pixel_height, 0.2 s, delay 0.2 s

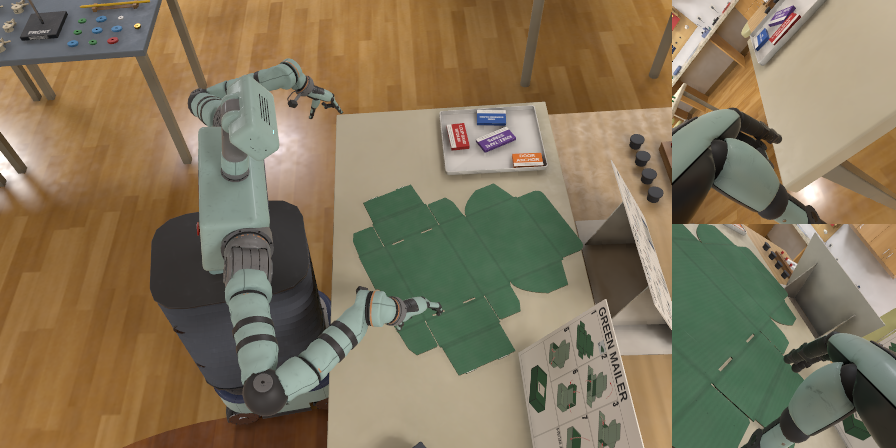R 47 1404 731, 11 99 4, 92 -12 36, 81, tips 13 -10 103, 18 89 104, 3 90 105. L -189 1457 1507, 0 100 0, -99 0 -14, 60, tips 13 11 103, 13 -88 104, 5 -36 62. Base. Camera 1519, -9 80 59, 99 11 0

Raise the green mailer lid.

R434316103t500500500i500500500m500500500 L340120067500495497501t500500500i500499500m500500501 B500500500
